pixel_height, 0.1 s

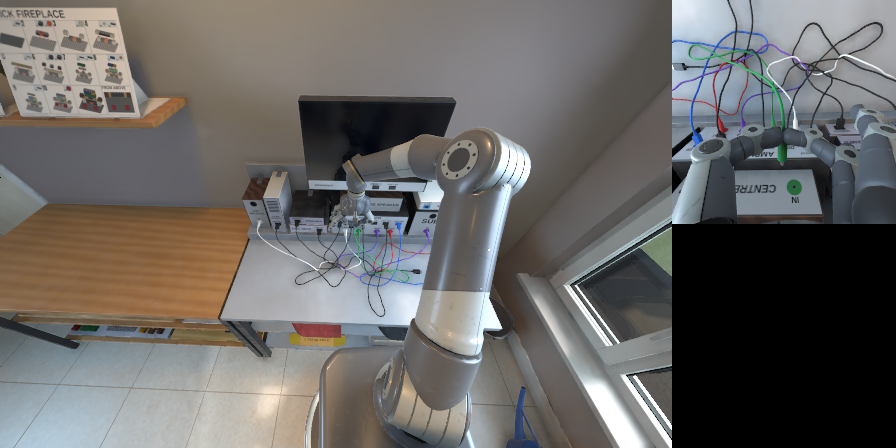R 73 684 624, 1 100 7, -99 0 12, 0, tips 0 -13 158, 30 95 176, 0 8 161, -30 95 176. Base. Camera 921, 0 74 68, 100 0 0

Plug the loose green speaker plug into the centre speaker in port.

R349218228502493500500t500513492i500501500m500479486r500500500 B500500500
